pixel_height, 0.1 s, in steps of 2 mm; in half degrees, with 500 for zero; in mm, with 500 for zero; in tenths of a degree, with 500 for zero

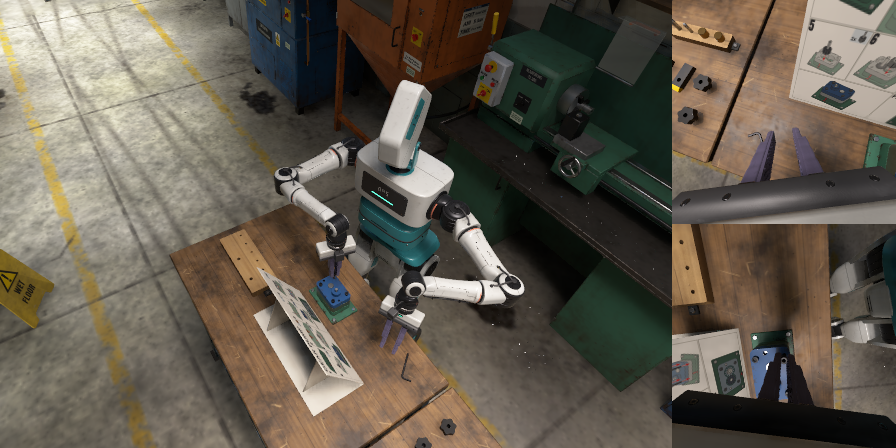R 48 1316 936, 0 100 0, 95 0 32, 11. L 224 1311 650, -17 94 -29, -86 0 52, 32. Base. Camera 2310, 3 75 66, 100 -4 0

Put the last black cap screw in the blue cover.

R333272495500500500490 B500500500
